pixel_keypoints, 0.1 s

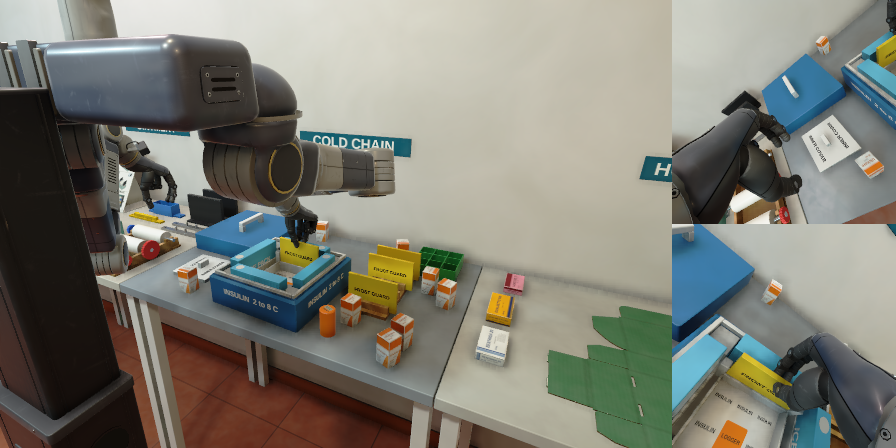R -109 53 1139, 0 92 39, 48 -34 81, 3, tips 15 38 124, 23 56 125, 6 56 125, -10 43 56, -22 42 51. L -495 -65 1099, 1 93 36, -47 32 -82, 48, tips 15 -15 124, 23 -78 125, 6 -78 125, -10 -40 66, -21 -39 60. Base. Camera 589, 0 -93 -36

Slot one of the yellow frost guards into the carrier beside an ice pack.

R460469501461528504463525498t500500500i500501500m500501500r500499500l500500500 L317401500314470497336458503t500501500i500500500m501500500r500500501l501500500 B500500500
